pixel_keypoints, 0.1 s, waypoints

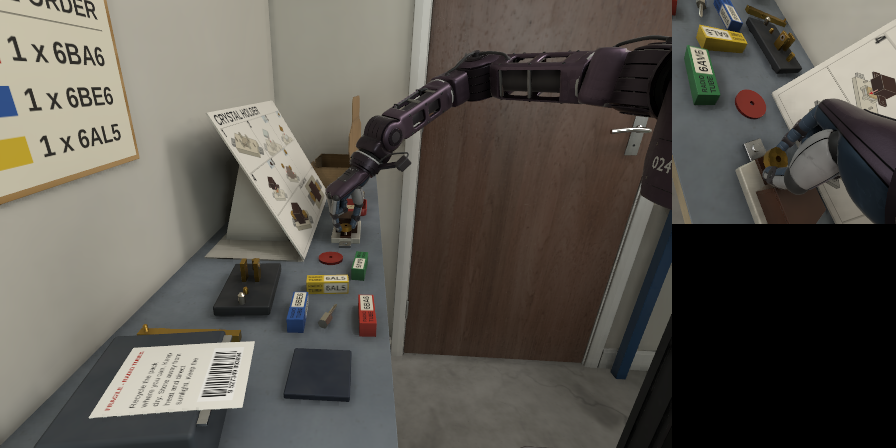R 18 2 726, 0 93 37, -88 18 -44, 11, tips 13 22 104, 13 53 105, 6 37 53, -8 35 47, -18 35 43. Base. Camera 310, 0 -93 -37

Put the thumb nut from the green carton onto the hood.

R508417502512501499503504505t500512497i502488496m500499501r500500500l501499501 B500500500
